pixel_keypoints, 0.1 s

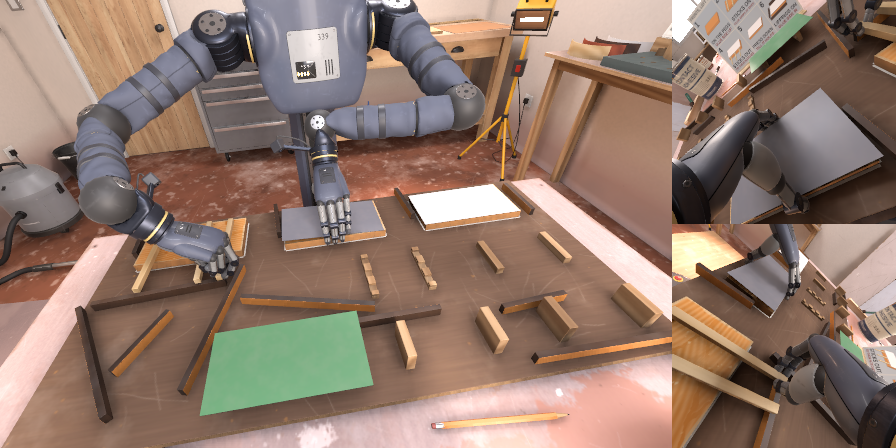R -231 92 606, 6 78 63, 99 -14 7, 7, tips 15 35 124, 24 56 125, 6 57 125, -10 43 56, -22 42 51. L -23 -3 730, 6 78 62, -16 -61 78, 96, tips 15 21 118, 21 -113 119, 4 -114 121, -12 -113 118, -28 -107 101. Base. Camera 482, -6 -78 -63

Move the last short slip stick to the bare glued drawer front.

R363498502379570502388567502t502518494i498490496m500492496r500500500l500500500 L485432502486477502493521501t500497501i500503501m500500500r500500500l500500500 B500500500
